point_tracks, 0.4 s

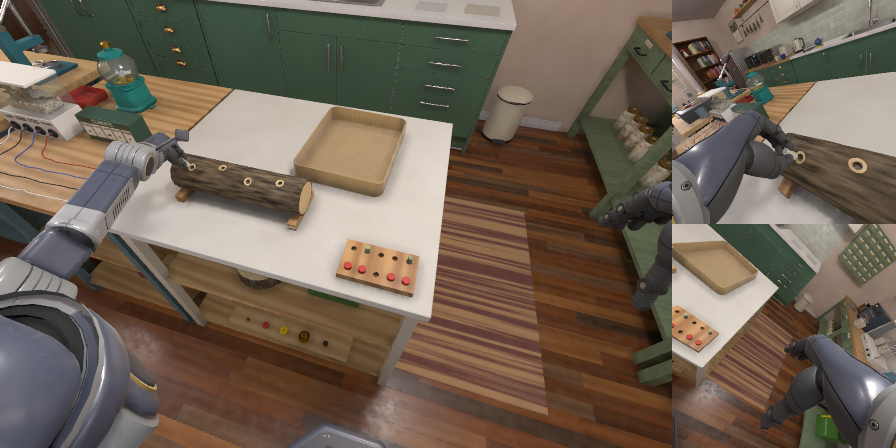R 349 39 367, 0 65 76, 27 -73 62, 96, tips 15 -12 123, 21 106 124, 4 106 125, -13 107 122, -28 104 102. L -419 -172 828, 12 25 96, 49 82 -28, 2, tips 15 -39 124, 24 -57 126, 6 -56 125, -10 -43 56, -22 -42 51. Camera 670, 0 -64 -77
0: (722.1, 179.9, 0.275)
1: (642.5, 297.8, 0.331)
2: (611.6, 219.9, 0.403)
3: (0.015, -0.012, 0.123)
4: (0.021, 0.106, 0.124)
5: (0.004, 0.106, 0.125)
6: (-0.013, 0.107, 0.122)
7: (-0.028, 0.104, 0.102)
10: (149.0, 136.5, 0.712)
11: (181.8, 162.7, 0.825)
12: (179.0, 156.5, 0.831)
13: (0.015, -0.039, 0.124)
14: (0.024, -0.057, 0.126)
15: (0.006, -0.056, 0.125)
16: (-0.010, -0.043, 0.056)
17: (-0.022, -0.042, 0.051)

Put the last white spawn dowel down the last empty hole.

0: (722.4, 179.9, 0.275)
1: (642.5, 297.8, 0.331)
2: (611.7, 219.9, 0.403)
10: (154.0, 141.9, 0.720)
11: (185.2, 164.7, 0.835)
12: (182.4, 158.9, 0.839)
13: (0.017, -0.053, 0.119)
14: (0.021, -0.047, 0.122)
15: (0.006, -0.050, 0.123)
16: (-0.011, -0.043, 0.056)
17: (-0.021, -0.042, 0.051)
